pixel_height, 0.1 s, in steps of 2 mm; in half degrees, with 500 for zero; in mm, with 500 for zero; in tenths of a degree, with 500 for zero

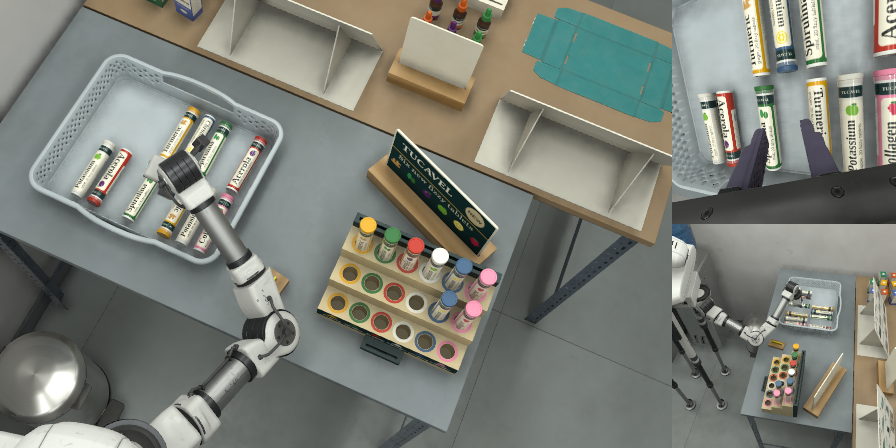R -247 1521 692, -23 92 33, 90 33 -29, 35. Base. Camera 2494, 7 93 37, 100 -7 0

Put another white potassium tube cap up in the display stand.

R148169482492501501500 B500500500
